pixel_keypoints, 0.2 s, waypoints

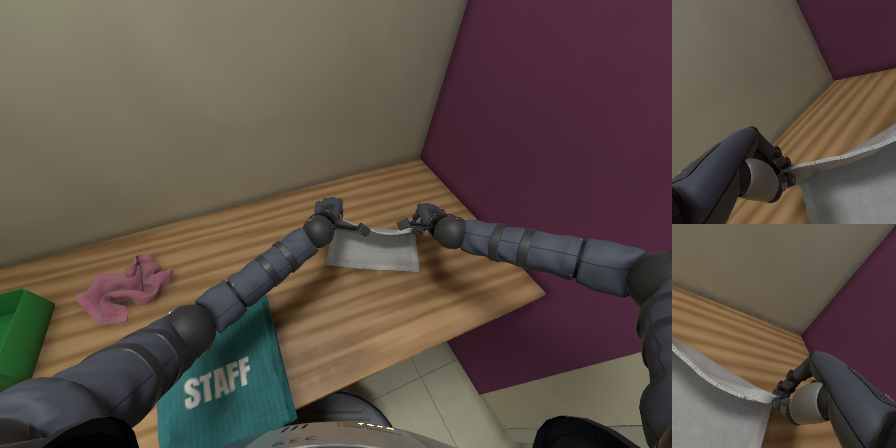R 240 11 801, -6 44 89, 12 -89 45, 0, tips 17 39 125, 22 52 126, 8 52 126, -13 47 122, -27 49 109. L 7 -12 811, 12 35 93, -9 94 -34, 0, tips 17 -39 124, 22 -52 126, 3 -45 124, -12 -47 122, -28 -48 109. Base. Head 0 52. Camera 753, 0 -62 -78

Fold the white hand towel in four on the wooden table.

R590505500576531505576522503t504541476i497474487m497488493r500501500l500500500 L492510491498524500499510497t504461477i496525487m503508495l500500500 B500500500 E501500
